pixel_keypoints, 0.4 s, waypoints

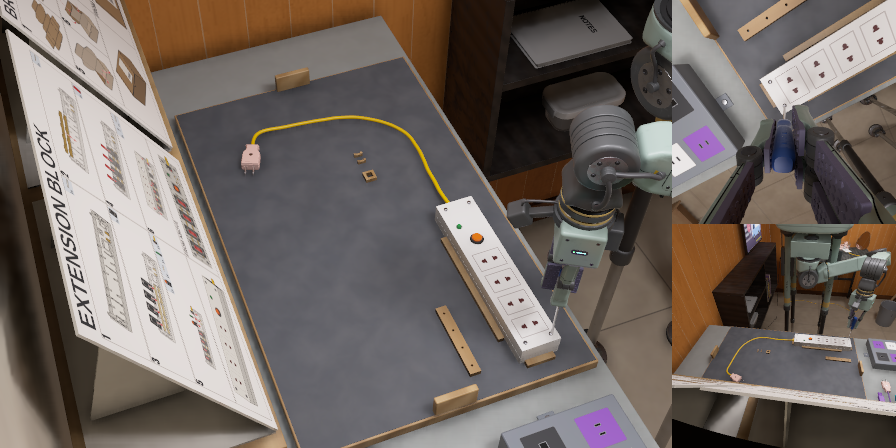R 282 80 1199, -1 65 76, 18 -74 64, 14. Base. Camera 1124, -2 -65 -76

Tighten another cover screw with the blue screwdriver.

R740504500714597509731588496 B500500500
